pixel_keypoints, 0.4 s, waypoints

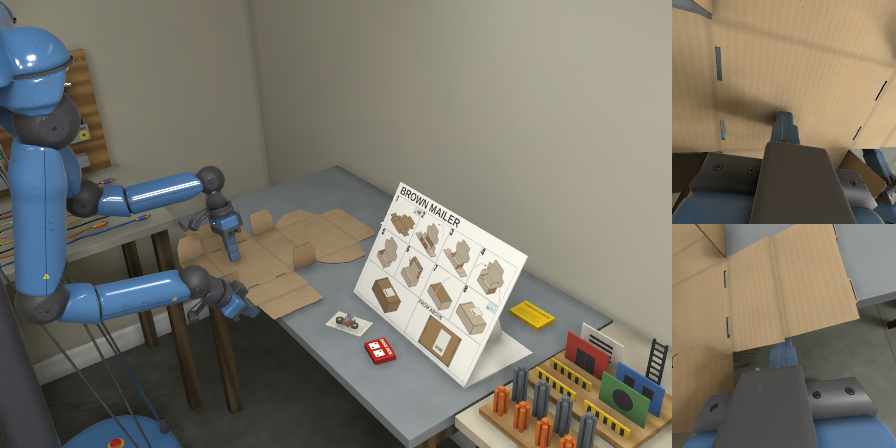R -206 216 1722, 49 39 78, 55 55 -63, 0. L -278 87 1902, 23 91 36, 53 19 -83, 0. Base. Camera 1803, -6 -87 -49

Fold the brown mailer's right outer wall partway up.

R381577497409597497413605497 L386488502401550500397547503 B500500500
